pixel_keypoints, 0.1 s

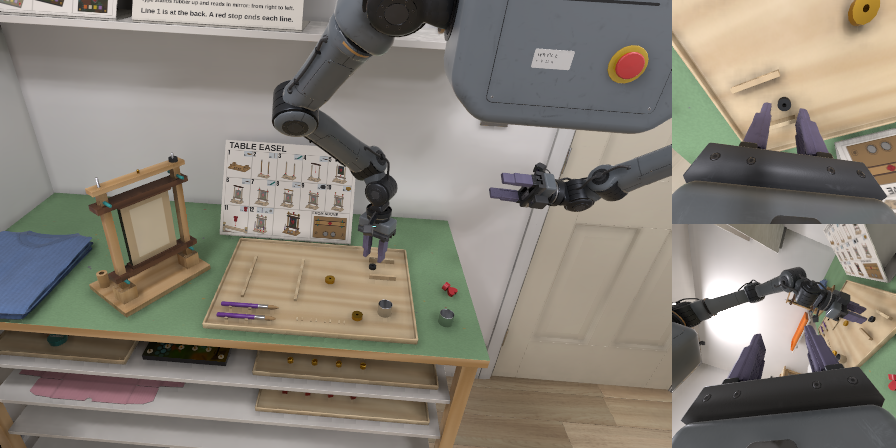R 417 -96 1126, -99 -11 -10, -14 47 87, 56. L 110 87 1278, -5 85 52, -83 -32 45, 36. Base. Camera 1593, 5 -85 -52

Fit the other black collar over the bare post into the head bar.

R706450500669430500655454500 L540501510528548509544559509 B500500500
